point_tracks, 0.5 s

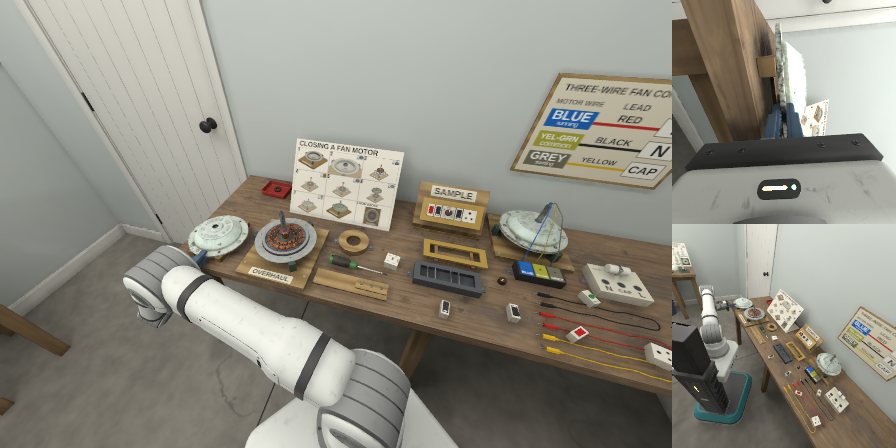R -458 107 913, 25 -65 72, -1 -74 -67, 6. Base. Head -35 43. Camera 706, 0 -74 -68
0: (179.6, 281.8, 0.827)
1: (204.2, 256.3, 0.922)
2: (201.6, 251.2, 0.904)
base: (0.000, 0.000, 0.000)
head: (-0.607, 0.744)

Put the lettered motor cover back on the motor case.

0: (172.8, 260.7, 0.750)
1: (200.1, 234.8, 0.844)
2: (197.8, 230.1, 0.831)
